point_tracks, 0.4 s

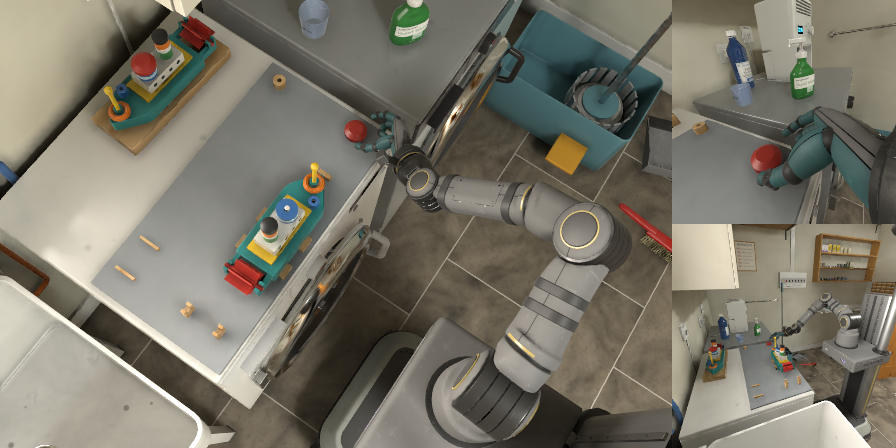R 63 -182 1350, -74 -14 66, 43 -85 30, 40, tips 13 3 105, 13 75 105, 6 37 62. Base. Camera 1264, 5 -31 -95
0: (417.3, 133.4, 1.270)
1: (360.9, 142.7, 1.341)
2: (373.8, 117.7, 1.359)
3: (0.013, 0.003, 0.105)
4: (0.013, 0.075, 0.105)
5: (0.006, 0.037, 0.062)
base: (0.000, 0.000, 0.000)

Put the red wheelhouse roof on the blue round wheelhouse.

0: (406.8, 133.1, 1.287)
1: (352.0, 140.4, 1.358)
2: (364.1, 117.8, 1.374)
3: (0.013, 0.005, 0.105)
4: (0.013, 0.073, 0.105)
5: (0.006, 0.037, 0.061)
